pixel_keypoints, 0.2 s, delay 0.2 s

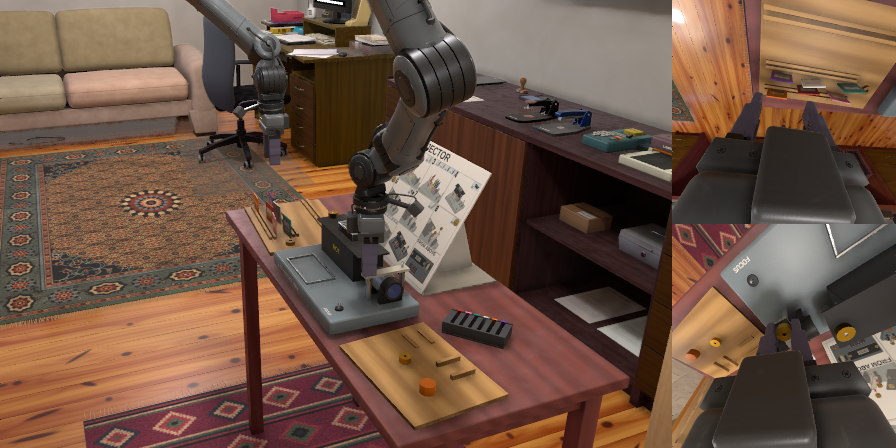R 66 85 1359, -1 92 39, -1 -39 92, 21. L -173 -181 1834, -1 92 39, 29 37 -88, 59. Base. Camera 718, 1 -92 -39

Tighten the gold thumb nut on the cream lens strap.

R533479500528564509535560490 L434333500 B500500500
